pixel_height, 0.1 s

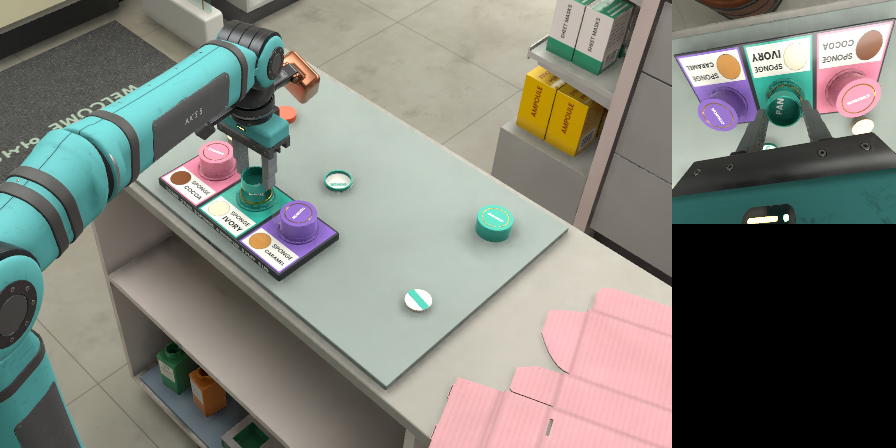R -108 930 1016, 0 100 0, -77 0 64, 47. Base. Camera 1014, 2 72 70, 100 -2 0

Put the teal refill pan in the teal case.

R254177072500500500495 B500500500
